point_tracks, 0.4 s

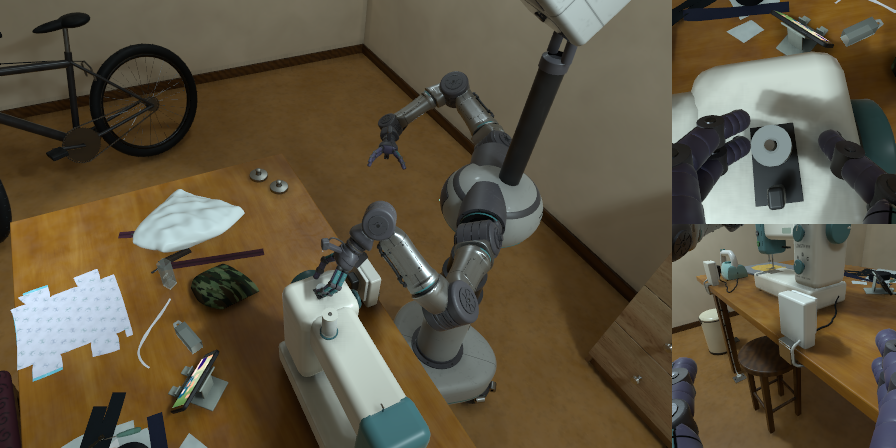R 145 -171 1400, -13 75 -64, -99 -14 3, 83, tips 0 -50 96, 8 49 97, -8 49 97. L -30 114 940, -63 70 33, -27 -60 75, 33, tips 0 23 96, 8 -22 97, -8 -21 97. Camera 1060, 5 -70 -72
0: (388.3, 136.5, 1.477)
1: (403.6, 165.7, 1.398)
2: (367.9, 160.7, 1.402)
3: (0.000, -0.050, 0.096)
4: (0.008, 0.049, 0.097)
5: (-0.008, 0.049, 0.097)
10: (360.0, 239.1, 0.901)
11: (316.1, 272.8, 0.960)
12: (323.0, 291.8, 0.920)
13: (0.000, 0.023, 0.096)
14: (0.008, -0.022, 0.097)
15: (-0.008, -0.021, 0.097)

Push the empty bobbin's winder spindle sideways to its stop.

0: (388.4, 136.5, 1.477)
1: (403.7, 165.8, 1.398)
2: (368.0, 160.8, 1.402)
10: (366.8, 220.0, 0.865)
11: (321.2, 251.4, 0.941)
12: (332.9, 282.5, 0.876)
13: (0.000, 0.041, 0.096)
14: (0.008, -0.040, 0.097)
15: (-0.008, -0.040, 0.097)
